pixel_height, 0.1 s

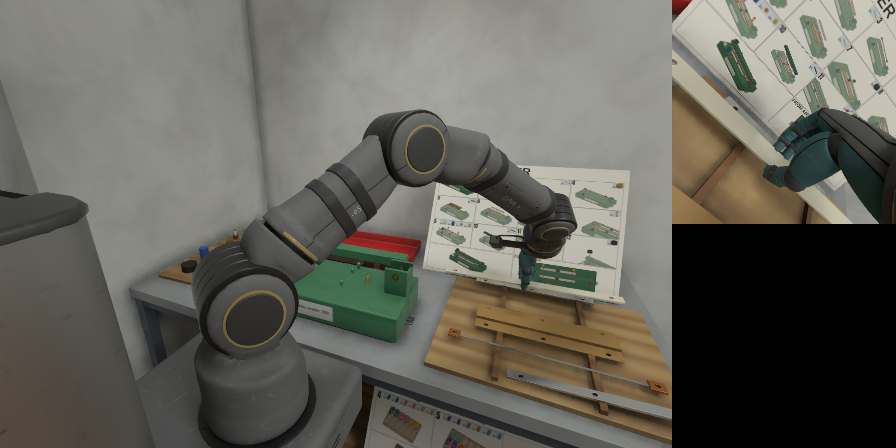R 391 375 639, 2 100 4, 47 -5 88, 17, tips 13 23 104, 18 52 105, 3 53 105. Base. Camera 437, -1 34 94, 100 3 0

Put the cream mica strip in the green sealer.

R490265077500499501485t501513496i499492497m500496499 B500500500
